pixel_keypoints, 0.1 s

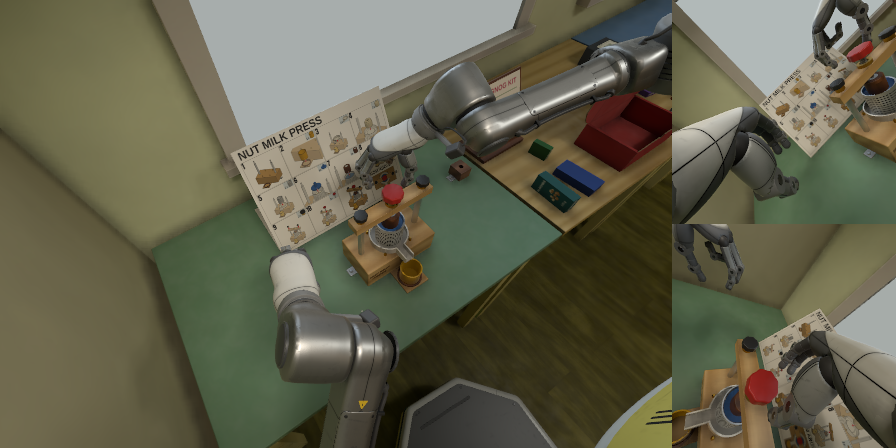R 109 -91 704, 7 56 83, -99 -8 14, 60, tips 12 13 134, 26 88 136, 7 89 135, -11 43 71. L -67 107 608, -10 32 94, 31 91 -28, 44, tips 14 -21 134, 26 -81 135, 7 -81 136, -11 -43 71. Base. Camera 789, -7 -56 -83

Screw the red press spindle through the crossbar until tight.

R559382480572447482537445482t500500500i500500500m500499500r500500500 L463565500468611499458558501t500500500i500500500m500500500r500500500 B500500500
